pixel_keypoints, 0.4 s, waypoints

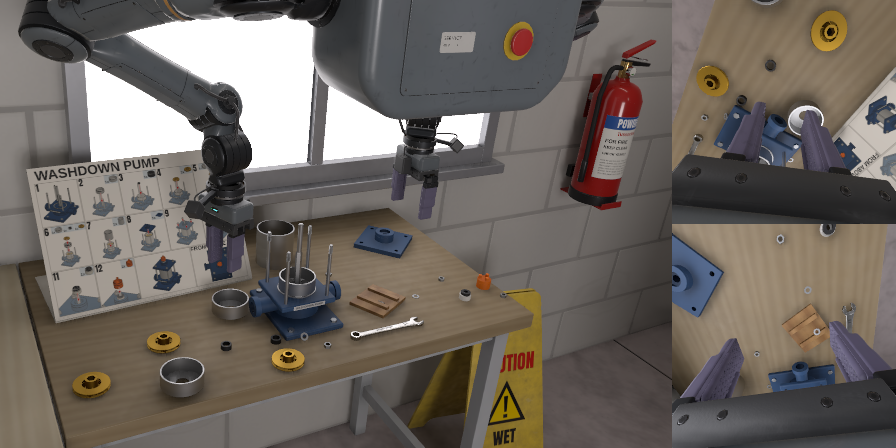R 163 -44 1505, -8 90 43, 48 41 -78, 94. L -205 65 1277, -9 90 42, -77 -33 54, 40. Base. Camera 1570, 9 -90 -42

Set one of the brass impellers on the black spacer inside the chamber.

R581390500 L309534437296620434326632446
